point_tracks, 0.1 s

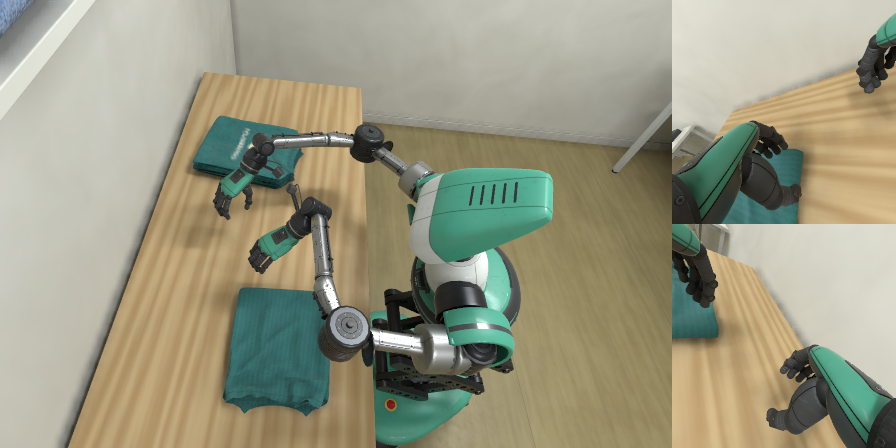R -301 -41 1271, -13 70 70, -74 40 -54, 54, tips 15 12 124, 21 81 125, 4 82 125, -13 82 121, -28 84 109. L -192 92 1173, -24 57 79, 85 -27 45, 54, tips 15 -12 124, 21 -81 125, 4 -82 125, -12 -82 122, -28 -84 109. Base. Camera 1134, 11 -61 -79
0: (234.3, 179.1, 1.187)
1: (246.4, 204.9, 1.291)
2: (225.2, 214.4, 1.251)
3: (0.015, 0.012, 0.124)
4: (0.021, 0.081, 0.125)
5: (0.004, 0.082, 0.125)
6: (-0.013, 0.082, 0.121)
7: (-0.028, 0.084, 0.109)
10: (271.9, 232.3, 1.079)
11: (278.8, 252.0, 1.190)
12: (254.4, 260.0, 1.156)
13: (0.015, -0.012, 0.124)
14: (0.021, -0.081, 0.125)
15: (0.004, -0.082, 0.125)
16: (-0.012, -0.082, 0.122)
17: (-0.028, -0.084, 0.109)
base: (0.000, 0.000, 0.000)

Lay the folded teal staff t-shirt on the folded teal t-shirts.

0: (234.6, 178.7, 1.188)
1: (246.6, 204.7, 1.292)
2: (225.5, 214.0, 1.252)
5: (0.004, 0.081, 0.125)
6: (-0.013, 0.083, 0.121)
10: (272.2, 231.7, 1.080)
11: (279.1, 251.5, 1.191)
12: (254.6, 259.5, 1.157)
14: (0.021, -0.082, 0.125)
15: (0.004, -0.081, 0.125)
16: (-0.013, -0.083, 0.122)
base: (-0.006, -0.012, 0.026)
